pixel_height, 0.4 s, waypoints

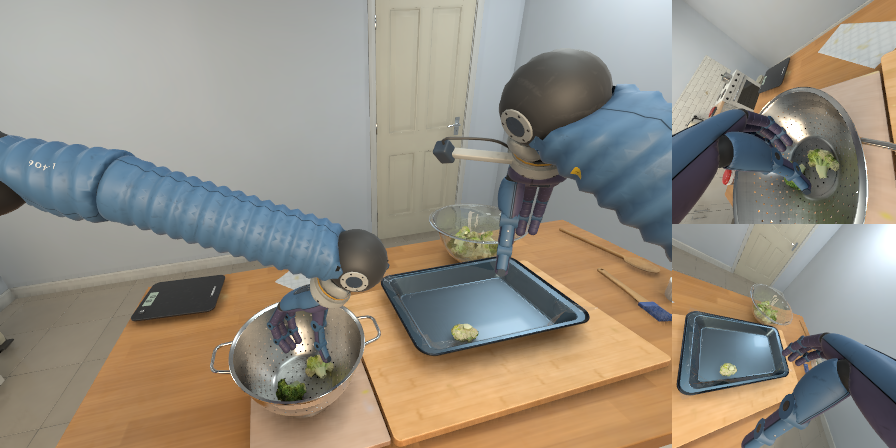R 244 247 404, 0 100 0, 56 0 83, 116, tips 15 -27 139, 23 111 142, 6 111 142, -11 112 137. L -77 445 412, -7 99 -9, 85 1 -53, 54, tips 15 -7 144, 23 -76 142, 6 -76 142, -10 -77 138. Camera 559, -3 43 90, 100 7 0

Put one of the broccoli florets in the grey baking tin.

R508245312500500500500 L316361059515484487501t500501500i500500500m500500500r500500500
